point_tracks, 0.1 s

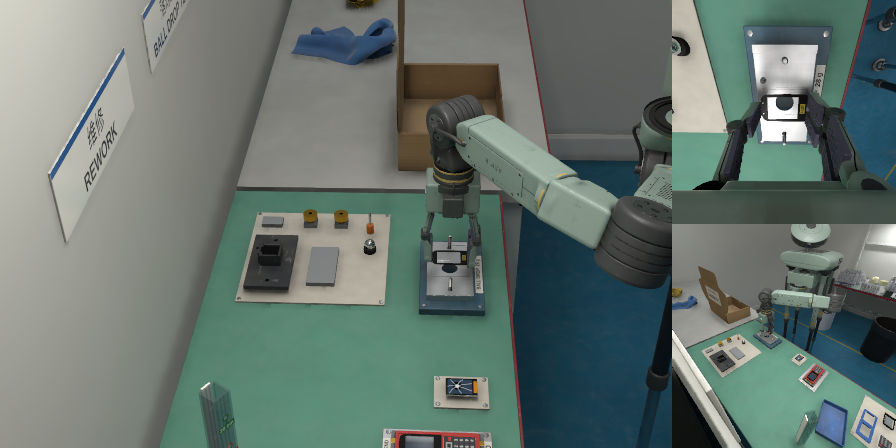R 188 45 1637, 3 81 58, 100 2 -8, 56. Base. Camera 1059, -4 -81 -58
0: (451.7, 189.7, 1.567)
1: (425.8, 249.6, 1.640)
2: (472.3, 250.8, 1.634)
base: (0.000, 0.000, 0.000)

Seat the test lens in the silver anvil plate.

0: (451.4, 192.6, 1.570)
1: (426.6, 252.3, 1.643)
2: (471.5, 253.3, 1.637)
